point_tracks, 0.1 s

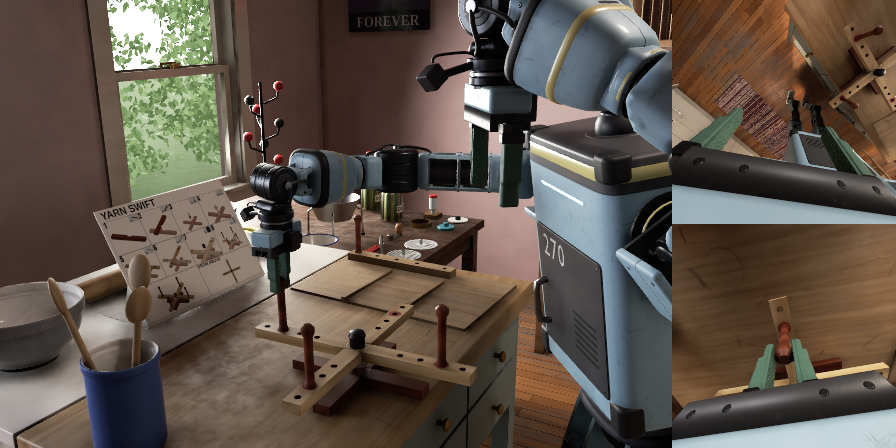R -112 120 1334, 3 96 28, 48 -26 84, 23. L 192 -47 815, 3 96 27, -8 -27 96, 110. Base. Camera 645, -3 -96 -27
0: (275.6, 225.4, 1.301)
1: (272.9, 286.6, 1.316)
2: (284.8, 279.4, 1.352)
10: (495.6, 84.1, 0.783)
11: (476.9, 173.7, 0.878)
12: (509.3, 196.4, 0.753)
base: (0.000, 0.000, 0.000)

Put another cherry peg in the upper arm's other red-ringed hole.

0: (275.6, 225.4, 1.301)
1: (269.6, 288.6, 1.306)
2: (287.9, 277.5, 1.362)
